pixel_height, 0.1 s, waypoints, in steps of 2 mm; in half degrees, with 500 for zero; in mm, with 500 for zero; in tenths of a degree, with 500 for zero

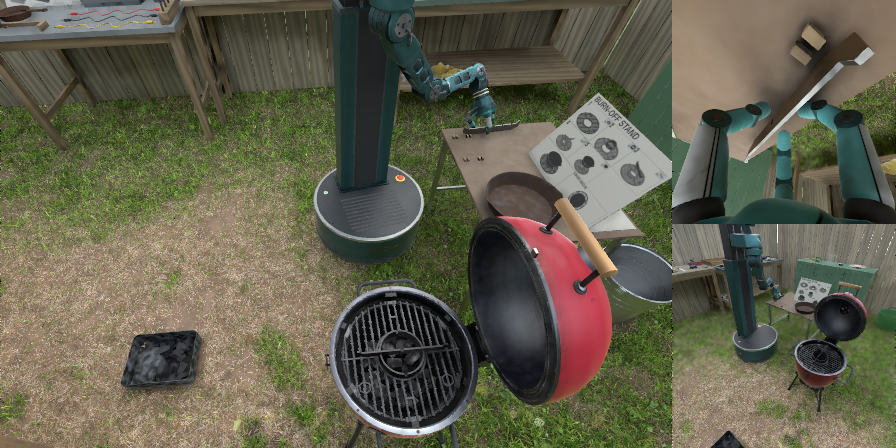R 632 920 1304, 34 94 5, -16 0 99, 38, tips 0 -28 153, 23 13 152, -24 14 153. Base. Camera 1465, -2 77 64, 100 2 0

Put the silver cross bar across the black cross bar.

R483126273501499501489t500506500i496498500m505497500 B499500500
